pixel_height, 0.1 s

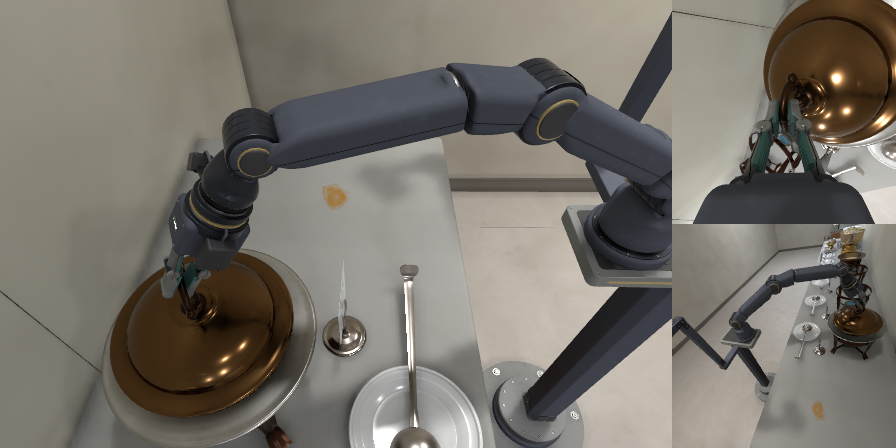R -214 436 283, -55 83 -13, 76 55 35, 11. Camera 773, -4 76 65, 100 5 0

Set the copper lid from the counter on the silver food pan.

R181285330500500499490
